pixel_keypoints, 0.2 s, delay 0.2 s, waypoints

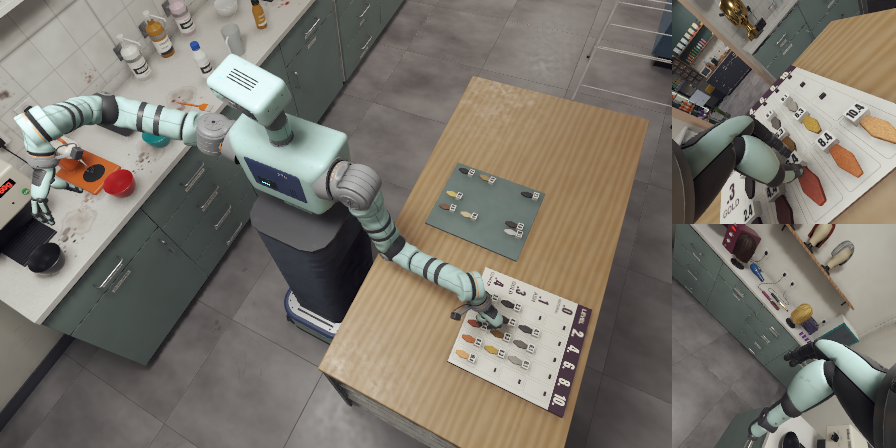R -668 -45 1028, 12 50 86, -48 79 -39, 81, tips 13 -10 103, 18 89 104, 3 90 105. L 449 304 1250, 5 50 87, -88 -39 28, 7, tips 15 -24 105, 13 -49 106, 6 -38 53. Base. Camera 2213, -12 -50 -86

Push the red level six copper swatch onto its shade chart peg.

R193429500244448500215496500 L659631500645648499651652501t500486496i503515494 B500500500
